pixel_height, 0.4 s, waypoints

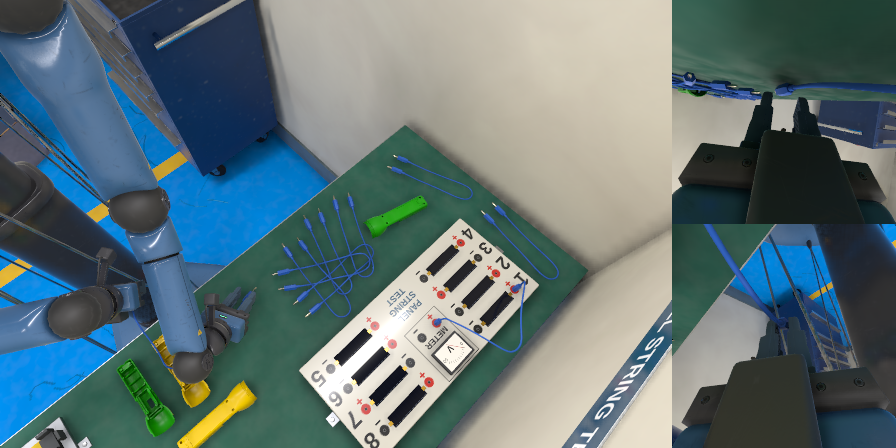R -440 873 269, -4 88 47, -99 2 -13, 12. L -227 981 282, 25 59 77, -95 0 31, 27. Base. Camera 1011, -1 90 44, 100 1 0

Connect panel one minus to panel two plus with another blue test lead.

R135288137500500500488 L244297020500500500499 B499500500
